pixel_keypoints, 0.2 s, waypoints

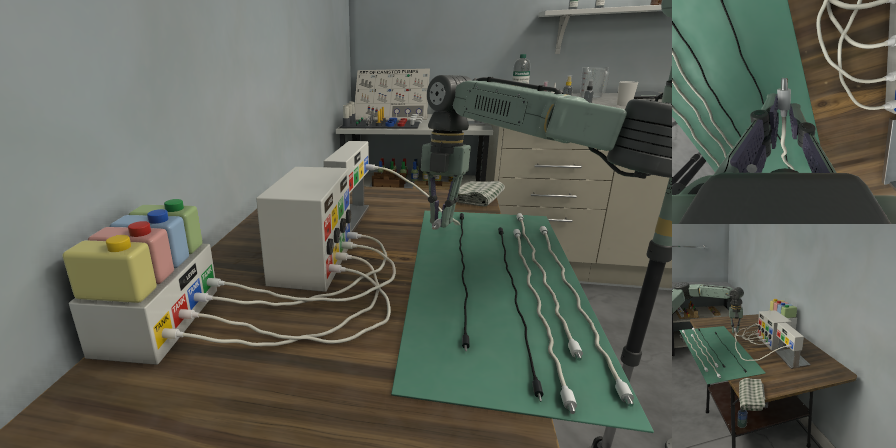R 219 -17 946, -1 96 29, -86 -16 49, 14. Base. Camera 1229, -4 -93 -37

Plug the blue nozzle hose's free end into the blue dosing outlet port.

R597392517596477520587475515 B500500500
